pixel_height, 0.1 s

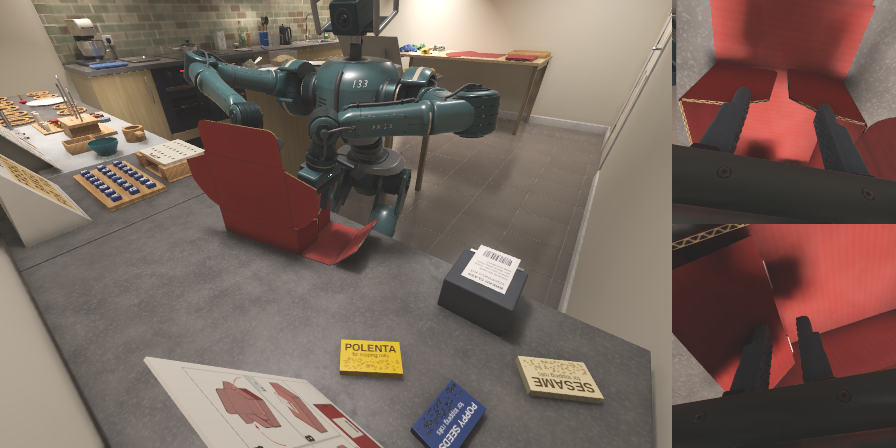R -209 405 696, 5 97 -23, 87 -16 -47, 23. L -52 391 611, -13 99 7, -51 -1 -86, 57. Base. Camera 480, -1 58 82, 100 1 0

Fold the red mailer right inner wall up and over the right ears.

R257202060502500502492 L316212082501500499501 B500500500
